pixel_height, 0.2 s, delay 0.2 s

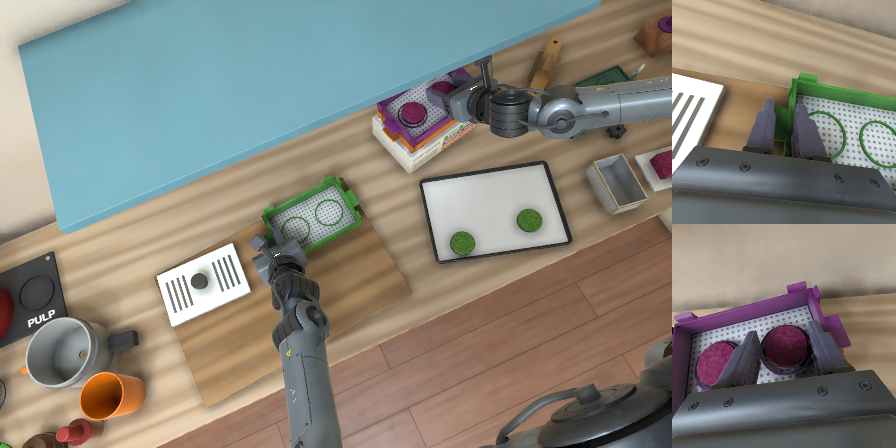R 163 828 601, -42 57 71, 86 0 51, 57. L -218 914 304, -39 58 71, 88 0 48, 23. Base. Camera 959, -8 94 34, 100 8 0

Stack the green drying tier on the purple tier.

R447084152 L270230069500500500490 B500500500
